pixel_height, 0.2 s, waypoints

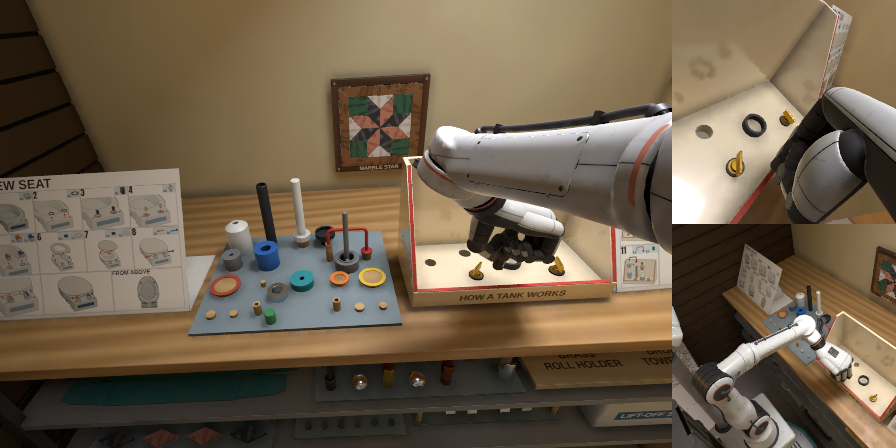R 292 430 498, 9 100 3, 94 -9 33, 0, tips 30 62 114, 25 65 176, 8 62 106, -14 57 94, -32 55 85. Base. Camera 531, -3 54 84, 100 5 0

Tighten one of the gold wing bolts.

R512263110497501509500t501500500i499503501m500500500r500500500l501500500 B500500500
